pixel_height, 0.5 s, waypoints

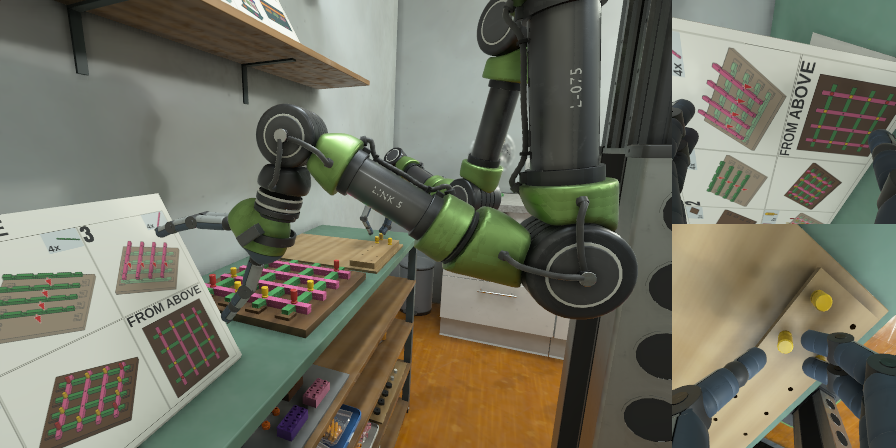R 138 265 1157, 0 100 0, 95 0 33, 26, tips 0 -22 146, 12 21 147, -12 21 146. L -193 170 477, -81 56 17, 55 83 -12, 126, tips 0 75 145, 12 -74 147, -12 -74 147. Base. Camera 336, 0 21 98, 100 0 0

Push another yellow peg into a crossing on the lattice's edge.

R376236048501499500483t500510500i500492500m500493500 L200270167500500499500 B500500500
